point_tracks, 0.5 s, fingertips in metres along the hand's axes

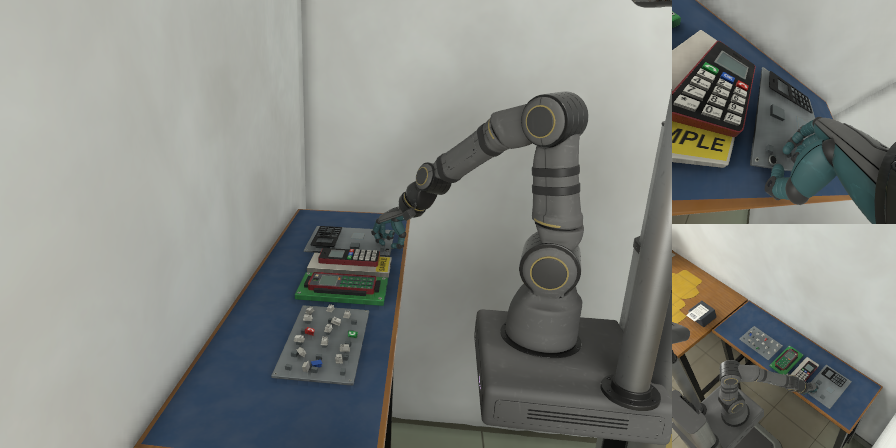R 125 57 1368, 0 94 35, -75 -23 62, 9, tips 15 24 90, 14 55 92, 6 36 63. Base. Camera 538, 0 -94 -35
0: (389.1, 198.9, 1.326)
1: (392.5, 248.3, 1.359)
2: (382.5, 245.2, 1.377)
3 thumb: (0.015, 0.024, 0.090)
4 index: (0.014, 0.055, 0.092)
5 middle: (0.006, 0.036, 0.063)
base: (0.000, 0.000, 0.000)

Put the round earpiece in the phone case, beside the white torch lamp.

0: (387.5, 201.8, 1.321)
1: (391.0, 251.3, 1.354)
2: (380.9, 248.1, 1.372)
3 thumb: (0.014, 0.023, 0.090)
5 middle: (0.006, 0.036, 0.062)
